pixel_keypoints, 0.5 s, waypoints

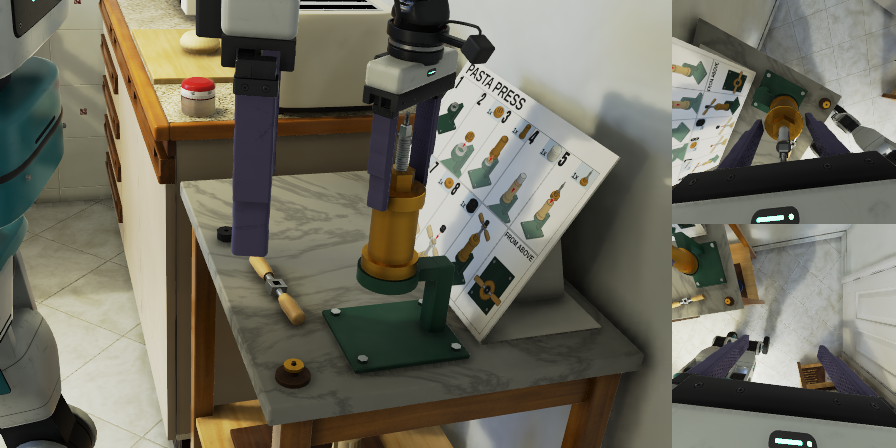R -61 -22 661, -8 89 46, 3 46 -89, 128. L 76 -44 1061, -8 89 46, -59 33 -74, 78. Base. Camera 658, 8 -89 -45

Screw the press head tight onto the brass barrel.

L573304500578471496546420504 B500500500
